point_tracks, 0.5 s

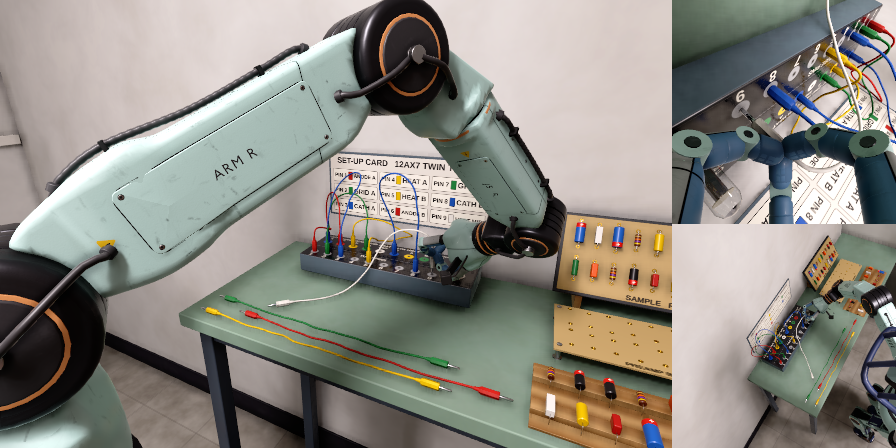R 199 60 788, -37 23 90, -27 -95 13, 1, tips 0 -9 128, 8 2 132, -8 2 132. Base. Camera 428, -3 -94 -34
0: (472.0, 241.4, 0.680)
1: (433.1, 257.1, 0.787)
2: (430.0, 247.3, 0.790)
3: (0.000, -0.009, 0.128)
4: (0.008, 0.002, 0.132)
5: (-0.008, 0.002, 0.132)
base: (0.000, 0.000, 0.000)

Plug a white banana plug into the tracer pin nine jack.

0: (471.6, 244.8, 0.682)
1: (432.8, 259.7, 0.788)
2: (429.9, 250.4, 0.791)
3: (0.000, -0.004, 0.127)
4: (-0.005, -0.003, 0.122)
5: (0.006, -0.004, 0.121)
